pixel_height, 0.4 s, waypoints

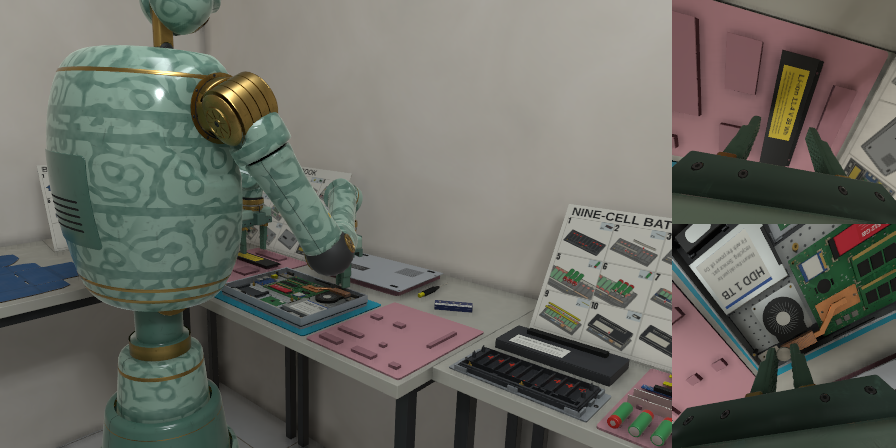R 21 448 1325, 1 100 -1, -46 1 89, 18. L -245 455 1654, 0 100 0, 70 0 72, 63. Base. Camera 506, 0 22 97, 100 -1 0

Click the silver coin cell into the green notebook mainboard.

R308278054500470500482 L252246051 B500500500
